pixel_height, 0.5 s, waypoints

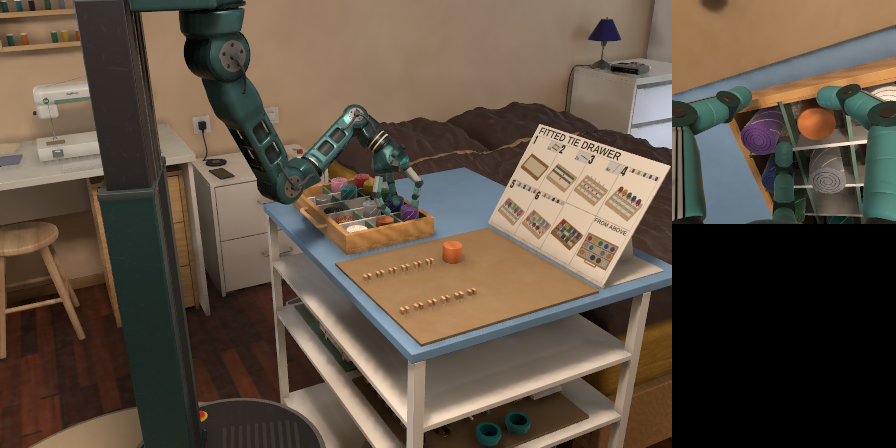R 144 615 1566, 21 97 -10, -89 23 38, 66, tips 0 -41 152, 36 21 152, -36 21 153. Base. Camera 724, -1 39 92, 100 3 0

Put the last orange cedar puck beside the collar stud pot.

R455227093503504505501t500500500i500500500m500500500 B500500500
